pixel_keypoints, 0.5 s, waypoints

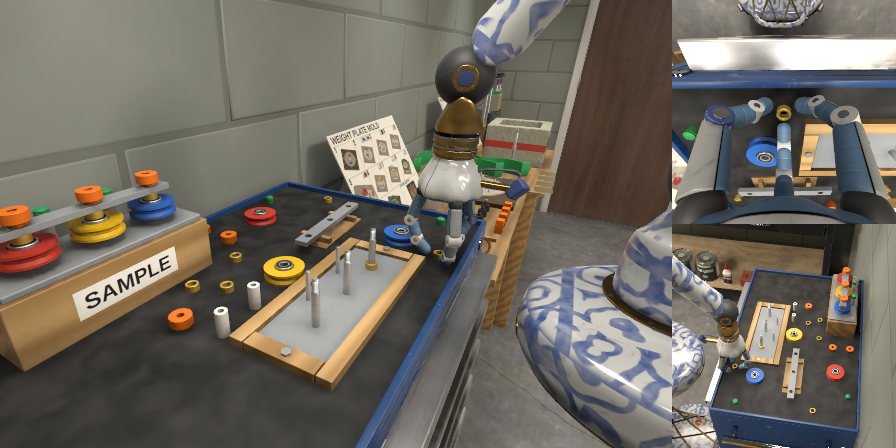R 163 40 601, -1 91 41, -87 20 -46, 30, tips 0 -23 147, 20 11 147, -20 12 146. Base. Camera 295, 1 -91 -41

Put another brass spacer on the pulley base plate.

R613427501611532498593542504t500505500i496498500m504498500 B500500500
